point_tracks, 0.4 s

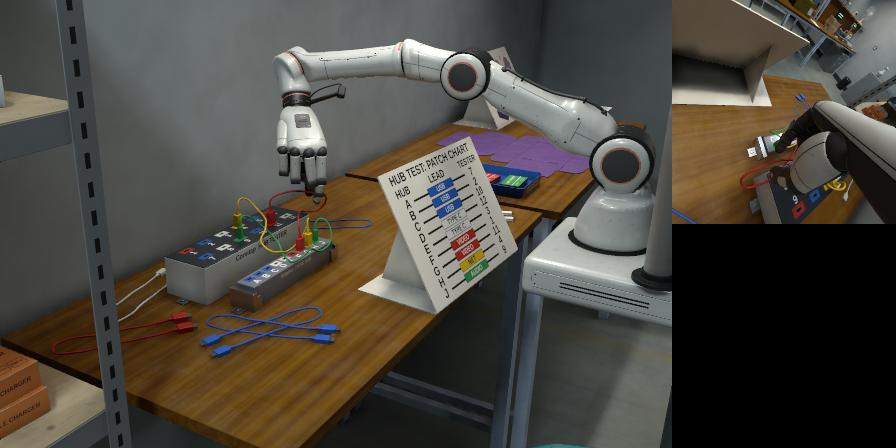R -57 -73 1700, -2 92 39, 19 39 -90, 11, tips 21 43 177, 31 89 178, 1 62 106, -15 57 94, -31 56 84. Base. Camera 1560, 1 -93 -36
0: (310.7, 140.9, 1.653)
1: (309.3, 188.8, 1.714)
2: (311.5, 193.5, 1.686)
3: (0.021, 0.043, 0.177)
4: (0.031, 0.089, 0.178)
5: (0.001, 0.062, 0.106)
6: (-0.015, 0.057, 0.094)
7: (-0.031, 0.056, 0.084)
base: (0.000, 0.000, 0.000)

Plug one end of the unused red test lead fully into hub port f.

0: (310.8, 140.8, 1.653)
1: (309.5, 188.7, 1.714)
2: (311.7, 193.5, 1.687)
3: (0.022, 0.043, 0.177)
4: (0.030, 0.090, 0.178)
5: (0.000, 0.062, 0.106)
7: (-0.030, 0.056, 0.084)
base: (0.000, 0.030, 0.000)
